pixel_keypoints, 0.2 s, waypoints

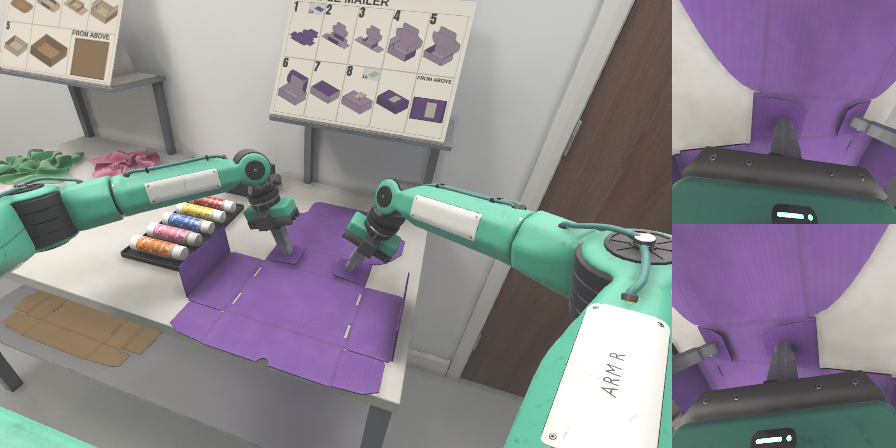R 35 94 769, -42 69 60, 86 52 0, 0. L -116 59 801, 29 85 43, 91 -10 -41, 0. Base. Camera 521, 7 -83 -55

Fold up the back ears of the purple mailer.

R550494477519546479526553479 L424451489448519489441520489 B500500500
